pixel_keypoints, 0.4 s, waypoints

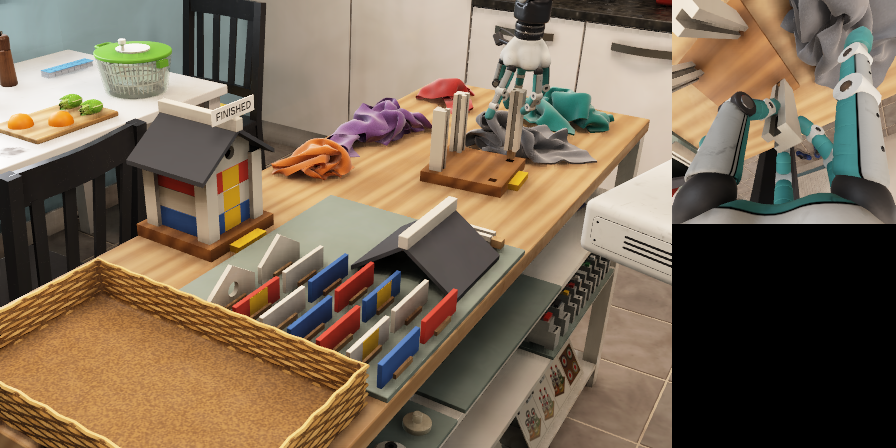R 393 -257 1725, -3 87 49, 88 25 -40, 26, tips 0 -20 146, 94 -31 144, 12 17 146, -13 17 146, -100 -32 140. Base. Camera 696, 1 -89 -45

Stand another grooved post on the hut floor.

R688241500673320498686324502t500510495i505498496m499493497r502492496l500500500 B500500500
